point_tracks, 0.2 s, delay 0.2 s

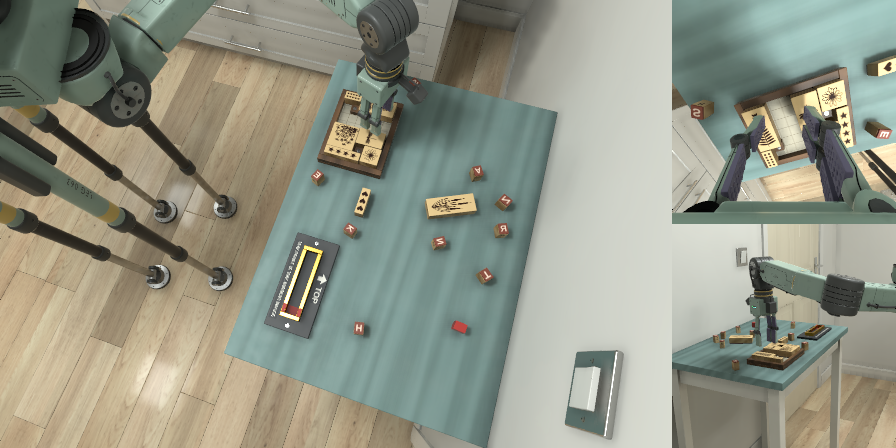R 88 -221 861, 5 30 95, -61 77 -21, 49. Base. Camera 832, -6 -30 -95
0: (381.9, 75.2, 0.747)
1: (388.6, 100.9, 0.869)
2: (368.6, 125.2, 0.854)
base: (0.000, 0.000, 0.000)

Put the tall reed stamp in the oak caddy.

0: (425.5, 118.9, 0.717)
1: (443.2, 137.6, 0.837)
2: (389.4, 166.6, 0.825)
